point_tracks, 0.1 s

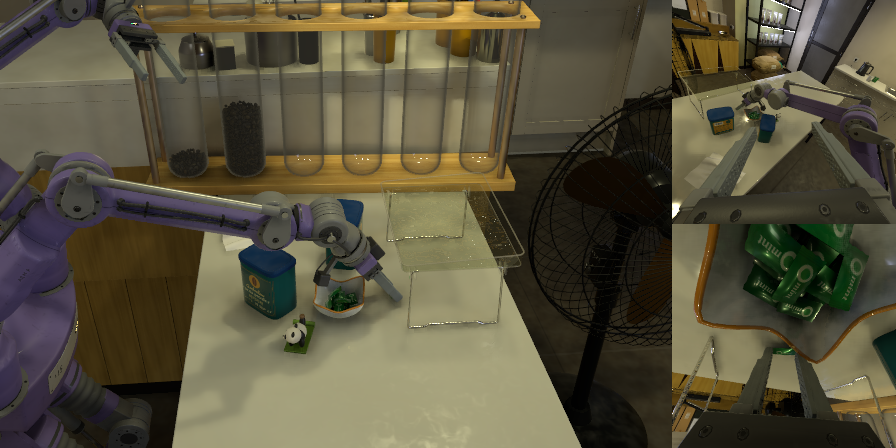R 111 131 1375, 53 56 63, -39 -50 77, 32. L -332 -284 1308, 57 74 -35, -61 10 -79, 80. Camera 1779, -1 -84 -55
0: (359.9, 256.6, 1.299)
1: (396.3, 296.0, 1.355)
2: (384.6, 281.1, 1.395)
10: (131.4, 33.8, 1.350)
11: (139.0, 72.1, 1.268)
12: (181.5, 75.9, 1.347)

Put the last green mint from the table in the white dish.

0: (357.3, 248.7, 1.274)
1: (393.2, 288.7, 1.333)
2: (381.5, 274.2, 1.371)
10: (131.3, 33.7, 1.350)
11: (139.0, 72.0, 1.268)
12: (181.5, 75.8, 1.347)
